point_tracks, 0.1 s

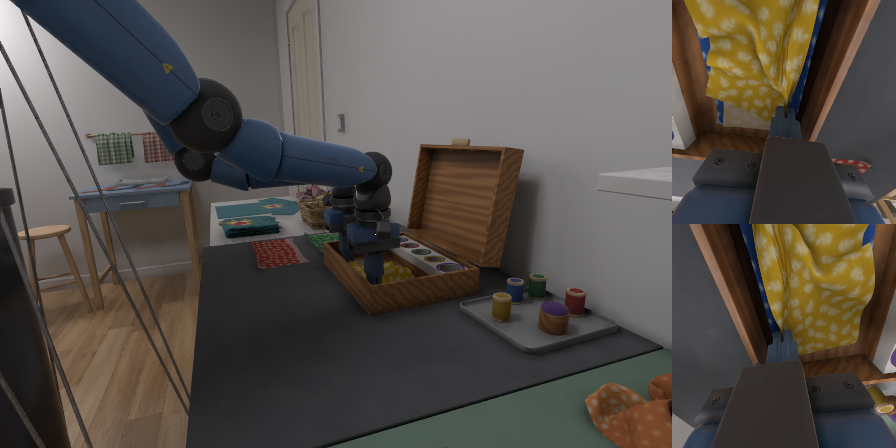R 77 117 764, 4 97 24, 95 -11 29, 2. L 28 82 916, 5 97 24, -95 12 -29, 2. Base. Camera 332, -4 -97 -24
0: (372.0, 223.6, 0.734)
1: (368.1, 281.7, 0.760)
2: (378.1, 280.0, 0.767)
10: (344.6, 208.5, 0.887)
11: (342.3, 257.4, 0.912)
12: (350.7, 256.1, 0.919)
base: (0.000, 0.000, 0.000)

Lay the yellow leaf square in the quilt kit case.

0: (372.7, 223.2, 0.735)
1: (366.1, 281.7, 0.759)
2: (381.5, 279.1, 0.769)
10: (345.3, 208.2, 0.887)
11: (340.6, 257.4, 0.911)
12: (353.7, 255.4, 0.921)
